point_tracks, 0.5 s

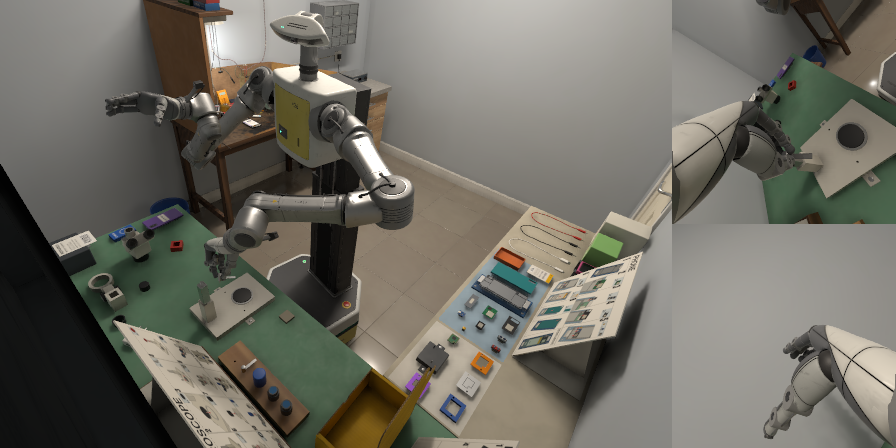R -535 -297 957, -5 59 -81, -94 -31 -16, 104, tips 9 -10 133, 25 112 135, 7 113 135, -11 113 131. L -320 139 1005, -23 88 42, 73 44 -53, 2, tips 17 -41 134, 25 -57 135, 6 -61 135, -11 -47 60. Base. Camera 956, 7 -78 -62
0: (154.4, 97.3, 1.054)
1: (157.4, 119.3, 0.967)
2: (109.5, 102.8, 0.947)
3: (0.009, -0.010, 0.133)
4: (0.025, 0.112, 0.135)
5: (0.007, 0.113, 0.135)
6: (-0.011, 0.113, 0.131)
10: (224.8, 235.8, 0.955)
11: (222.4, 274.9, 0.999)
12: (218.1, 270.9, 1.011)
13: (0.017, -0.041, 0.134)
14: (0.025, -0.057, 0.135)
15: (0.006, -0.061, 0.135)
16: (-0.011, -0.047, 0.060)
base: (0.000, 0.000, 0.000)

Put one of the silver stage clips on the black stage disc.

0: (154.1, 97.6, 1.054)
1: (157.0, 119.6, 0.967)
2: (109.2, 103.1, 0.947)
10: (216.1, 244.6, 1.046)
11: (221.3, 276.0, 1.111)
12: (219.7, 271.7, 1.125)
13: (0.015, -0.049, 0.130)
14: (0.024, -0.053, 0.133)
15: (0.007, -0.055, 0.133)
16: (-0.011, -0.046, 0.060)
